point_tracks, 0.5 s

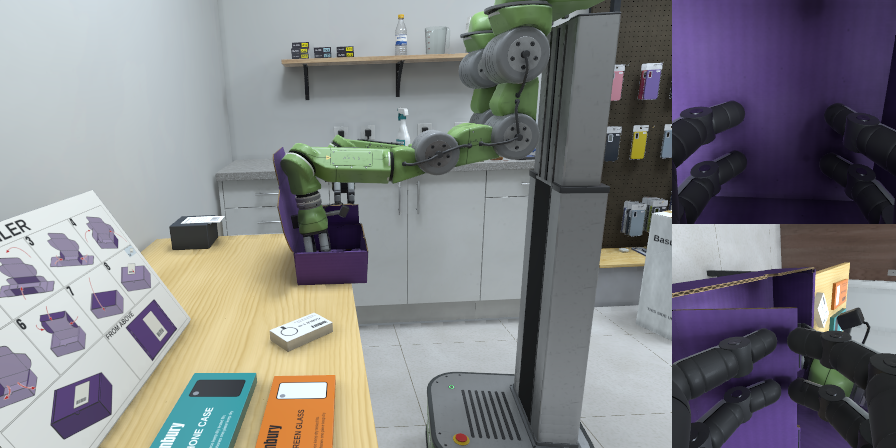R 24 -54 1212, 2 69 -72, -2 -72 -70, 6, tips 18 -12 143, 18 10 143, -18 10 143, -18 -10 143. L -35 100 1109, 18 95 26, 2 26 -97, 49, tips 19 33 146, 18 -33 146, -18 -33 146, -18 33 146. Base. Camera 404, -4 -96 -26
0: (342.2, 175.0, 1.298)
1: (343.9, 206.3, 1.221)
2: (343.7, 199.1, 1.203)
3: (0.018, -0.012, 0.143)
4: (0.018, 0.010, 0.143)
5: (-0.018, 0.010, 0.143)
6: (-0.018, -0.010, 0.143)
10: (311.2, 217.0, 1.078)
11: (320.8, 268.7, 1.075)
12: (321.0, 258.9, 1.142)
13: (0.019, 0.033, 0.146)
14: (0.018, -0.033, 0.146)
15: (-0.018, -0.033, 0.146)
16: (-0.018, 0.033, 0.146)
base: (0.000, 0.000, 0.000)

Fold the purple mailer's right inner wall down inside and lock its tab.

0: (341.8, 172.8, 1.288)
1: (343.4, 212.7, 1.248)
2: (343.5, 205.0, 1.212)
3: (0.018, -0.021, 0.147)
4: (0.018, 0.020, 0.147)
5: (-0.018, 0.021, 0.146)
6: (-0.018, -0.021, 0.147)
10: (311.7, 222.4, 1.082)
11: (322.5, 273.6, 1.080)
12: (322.6, 263.6, 1.147)
15: (-0.018, -0.041, 0.149)
16: (-0.018, 0.034, 0.147)
